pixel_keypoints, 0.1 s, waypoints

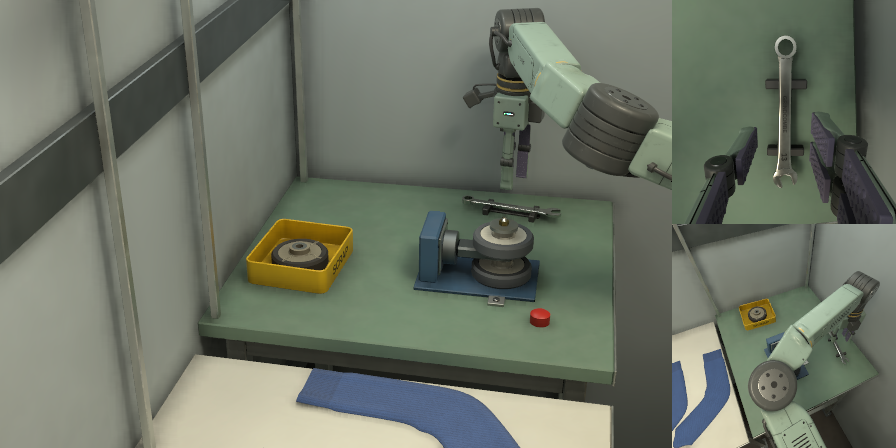R 296 -87 1665, 3 89 45, 38 -43 82, 44. Camera 766, -3 -89 -45

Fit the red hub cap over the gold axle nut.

R685293447675410448685388449
